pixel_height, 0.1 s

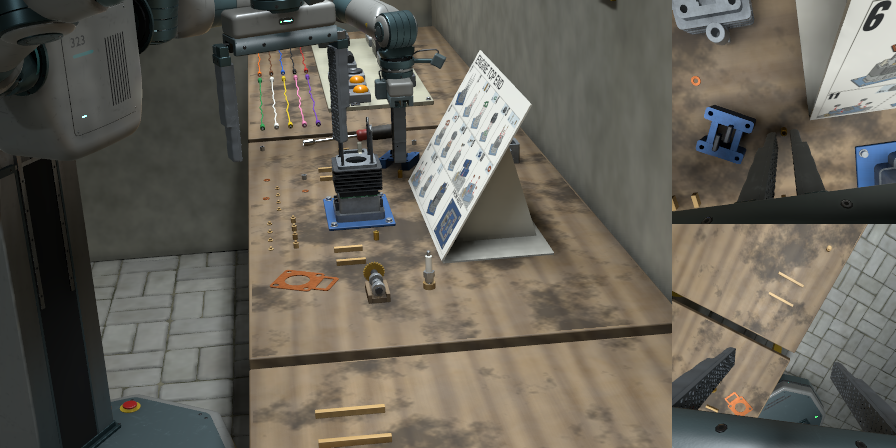R -81 385 1292, 0 100 0, -91 0 -40, 128. L 92 683 2149, -1 100 0, 7 0 -100, 18. Base. Camera 734, -2 36 93, 100 6 0

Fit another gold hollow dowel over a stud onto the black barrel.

R287140348 L398155048500500499500 B500500500
